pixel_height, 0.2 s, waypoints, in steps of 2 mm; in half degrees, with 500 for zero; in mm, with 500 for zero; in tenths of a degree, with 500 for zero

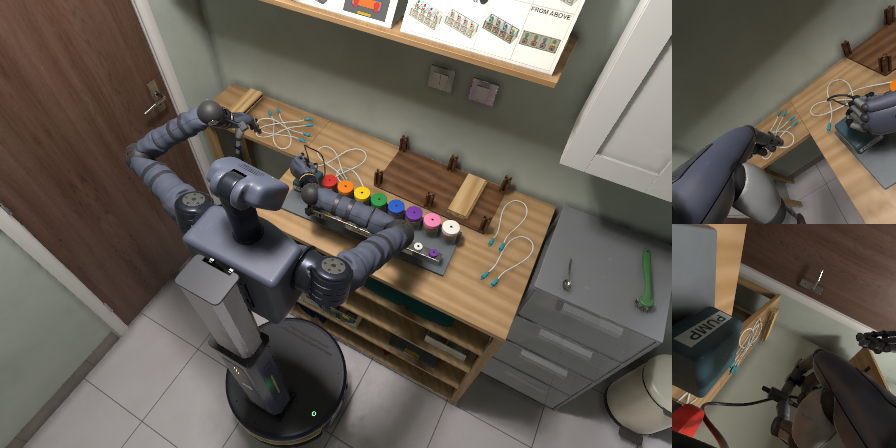R -127 1176 1125, 39 26 88, -91 0 41, 1, tips 18 35 106, 19 57 108, 7 45 63, -10 43 56, -22 42 50. L -329 1055 1108, 0 100 0, -50 0 -87, 96, tips 15 12 123, 21 -106 124, 4 -106 125, -13 -107 122, -28 -104 102. Base. Camera 2204, -2 81 58, 100 3 0

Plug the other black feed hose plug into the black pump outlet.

R306163498508507496501t502515490i503485490m500500500r500500500l501499501 L247140575 B500500500
